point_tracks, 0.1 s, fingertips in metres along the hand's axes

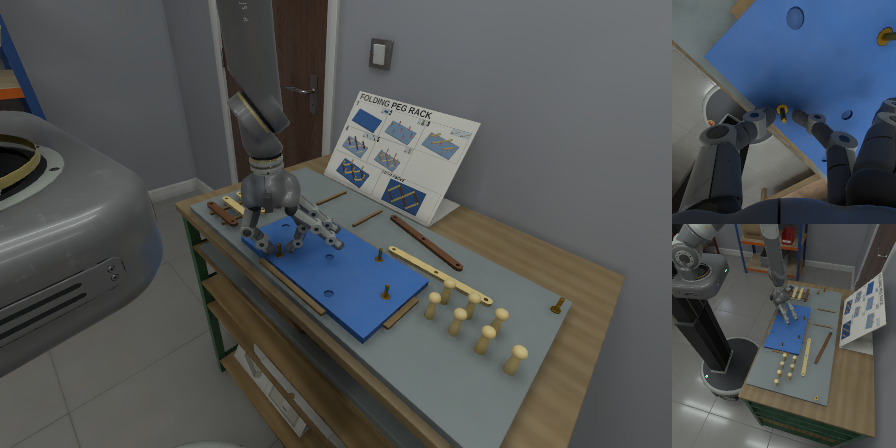R -121 45 693, 2 83 56, 100 -7 6, 21, tips 0 -23 175, 30 123 158, 0 21 178, -30 125 157. Base. Camera 493, 6 -83 -56
0: (270.9, 194.6, 0.626)
1: (268.8, 244.4, 0.692)
2: (288.1, 243.0, 0.695)
3 thumb: (0.000, -0.023, 0.175)
4 index: (0.030, 0.123, 0.158)
5 middle: (0.000, 0.021, 0.178)
6 ring: (-0.030, 0.125, 0.157)
base: (0.000, 0.000, 0.000)

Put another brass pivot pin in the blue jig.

0: (270.7, 191.9, 0.623)
1: (268.6, 242.2, 0.689)
2: (288.1, 240.8, 0.691)
3 thumb: (0.000, -0.024, 0.175)
4 index: (0.030, 0.125, 0.156)
6 ring: (-0.030, 0.124, 0.157)
base: (0.000, 0.000, -0.001)
